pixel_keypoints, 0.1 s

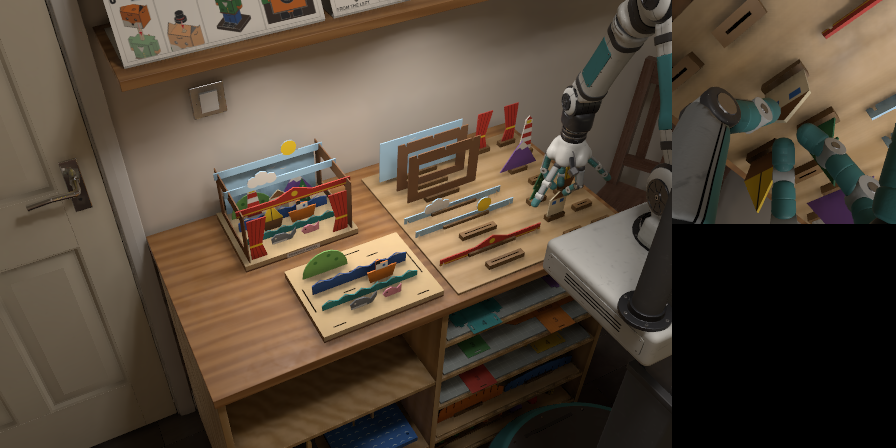R 569 -95 1754, 3 75 66, -44 -58 69, 20, tips 0 -18 146, 113 -36 129, 11 15 147, -11 15 147, -112 -36 130. Base. Camera 1213, -3 -75 -66

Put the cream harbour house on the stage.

R732385501727449502718438499t500502500i500500500m499499500r501499500l500500500 B500500500
